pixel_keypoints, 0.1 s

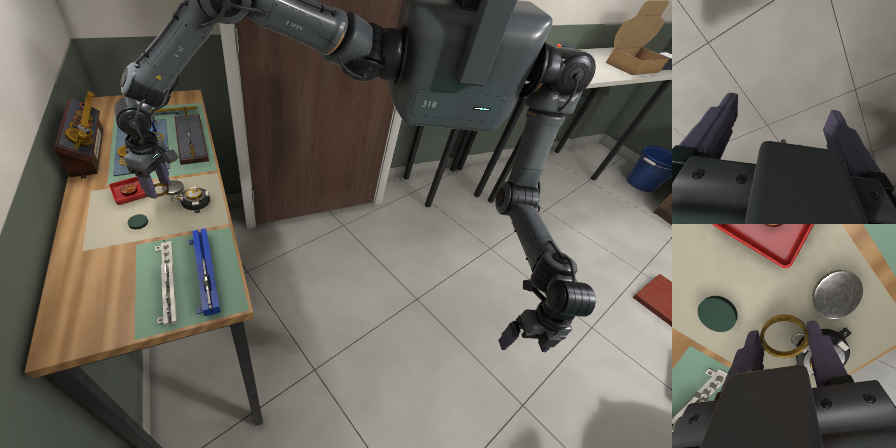R -482 -101 957, -9 70 71, 27 -67 69, 49. L 470 300 886, -9 70 71, -100 -7 -5, 94. Camera 1566, 9 -70 -71

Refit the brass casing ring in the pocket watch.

R329383511334449514347429507 L710641500663675500708679500
